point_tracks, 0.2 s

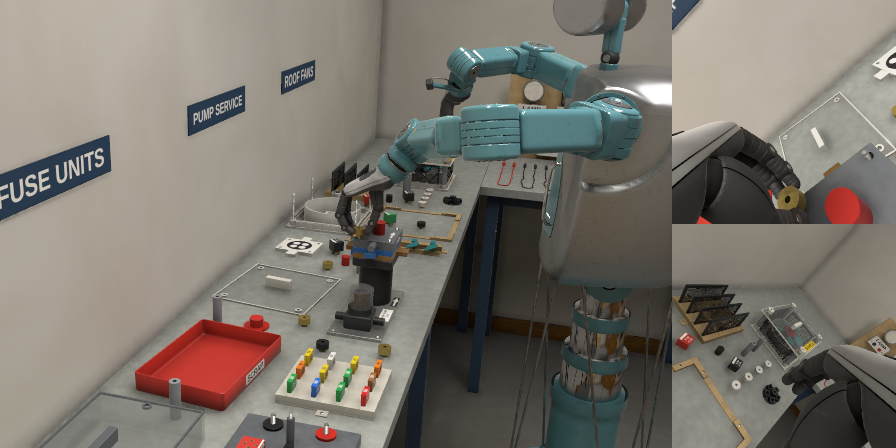R 300 -245 2118, -3 95 32, 1 -32 95, 96, tips 15 -12 123, 24 105 124, 6 106 125. L 50 9 1616, -4 95 32, 98 10 -17, 17, tips 14 -31 124, 23 -63 125, 6 -63 125. Base. Camera 699, 4 -95 -32
0: (449.7, 87.4, 2.080)
1: (448.8, 136.6, 2.063)
2: (443.5, 127.7, 2.173)
3: (0.015, -0.012, 0.123)
4: (0.024, 0.105, 0.124)
5: (0.006, 0.106, 0.125)
10: (362.2, 171.0, 1.578)
11: (368.1, 228.3, 1.613)
12: (350.4, 226.5, 1.620)
13: (0.014, -0.031, 0.124)
14: (0.023, -0.063, 0.125)
15: (0.006, -0.063, 0.125)
base: (0.000, 0.000, 0.000)

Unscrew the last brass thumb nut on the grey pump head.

0: (449.7, 87.5, 2.080)
1: (448.8, 136.6, 2.063)
2: (443.5, 127.7, 2.173)
10: (361.7, 170.7, 1.579)
11: (364.0, 226.8, 1.620)
12: (353.9, 227.5, 1.614)
13: (0.017, -0.044, 0.120)
14: (0.023, -0.058, 0.123)
15: (0.006, -0.055, 0.122)
